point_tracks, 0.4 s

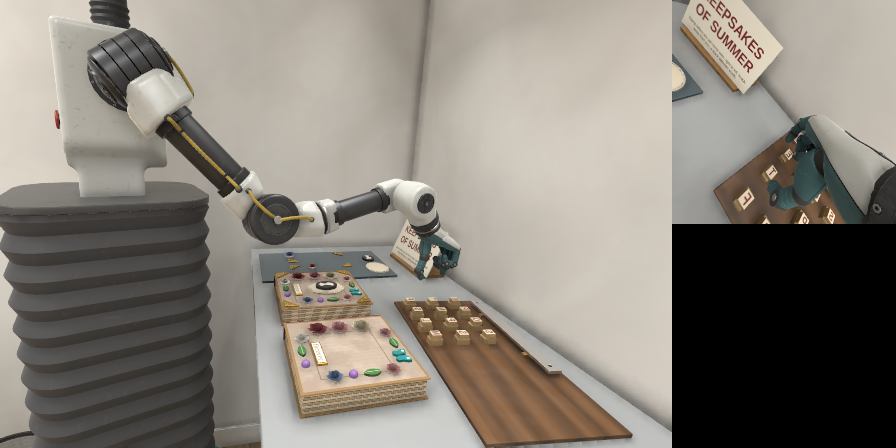R 239 125 877, -6 97 23, 84 -8 54, 42, tips 15 8 117, 15 85 118, 7 43 74, -10 40 66, -21 39 60. Base. Camera 398, 5 -97 -23
0: (437.3, 226.7, 0.849)
1: (422.3, 275.4, 0.860)
2: (439.5, 271.6, 0.893)
3: (0.015, 0.008, 0.117)
4: (0.015, 0.085, 0.118)
5: (0.007, 0.043, 0.074)
6: (-0.010, 0.040, 0.066)
7: (-0.021, 0.039, 0.060)
base: (0.000, 0.000, 0.000)

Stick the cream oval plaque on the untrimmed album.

0: (419.3, 217.8, 0.922)
1: (404.0, 261.7, 0.942)
2: (424.6, 260.8, 0.959)
3: (0.015, 0.007, 0.117)
5: (0.007, 0.044, 0.073)
7: (-0.021, 0.039, 0.059)
